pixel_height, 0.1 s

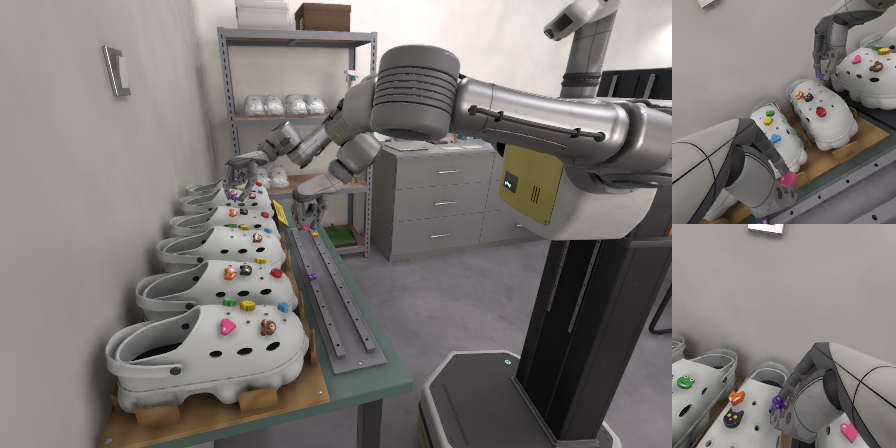R -282 287 890, -15 87 -47, -95 -27 -18, 6, tips 16 36 134, 17 67 135, 7 48 68, -11 46 61. L -75 326 772, -13 99 9, 95 10 28, 6, tips 16 -35 135, 16 -68 135, 7 -47 73, -11 -44 65. Camera 430, 0 39 92, 100 1 0

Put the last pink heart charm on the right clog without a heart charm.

R235195143500500500494t501510497i502490497m500500500r500500500 L289220127509501510494t500495499i500506498m500499498r500499499
